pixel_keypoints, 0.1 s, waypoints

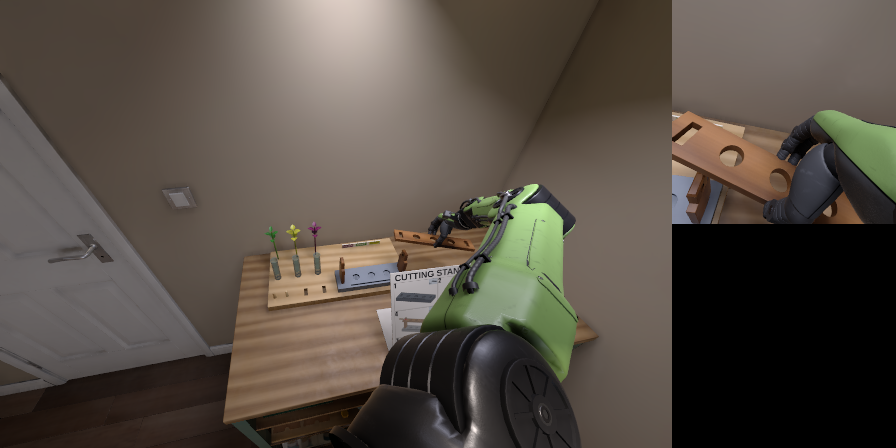R 353 52 874, -24 77 60, 12 -59 80, 48, tips 15 16 124, 24 79 126, 7 80 125, -10 43 56. Base. Head -49 40. Camera 818, 0 -76 -65

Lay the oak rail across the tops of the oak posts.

R583482515571526527568511511t503531492i498478495m500490498r500499500 B500500500 E501500
